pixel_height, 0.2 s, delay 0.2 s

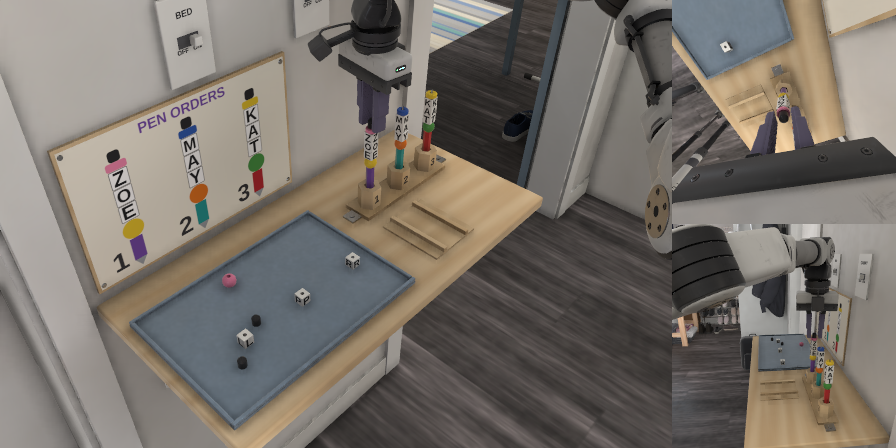R 53 500 835, 0 100 0, -60 0 80, 21. Camera 670, 0 65 76, 100 1 0

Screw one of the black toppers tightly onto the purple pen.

R370117172500412500500
